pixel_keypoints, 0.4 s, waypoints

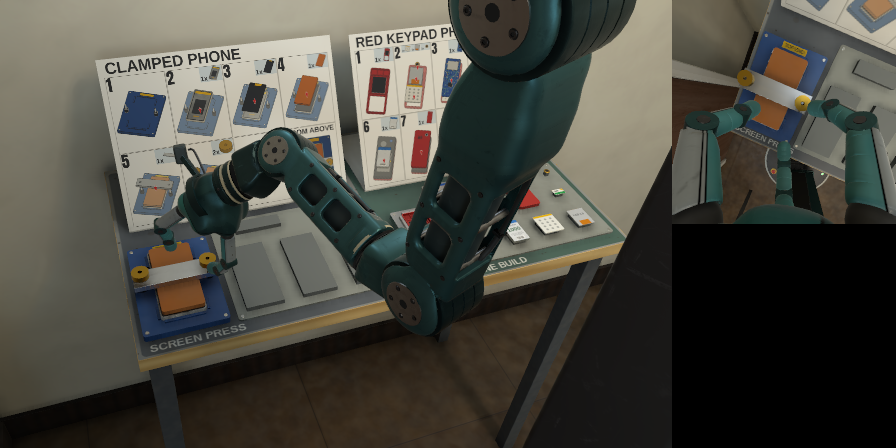R -210 32 1008, -36 53 77, 92 6 39, 64, tips 0 -40 152, 35 20 153, -35 20 152. Base. Camera 818, 7 -74 -67

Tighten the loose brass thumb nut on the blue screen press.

R396504466327540453385537481t500495500i505502500m495502500 B500500500
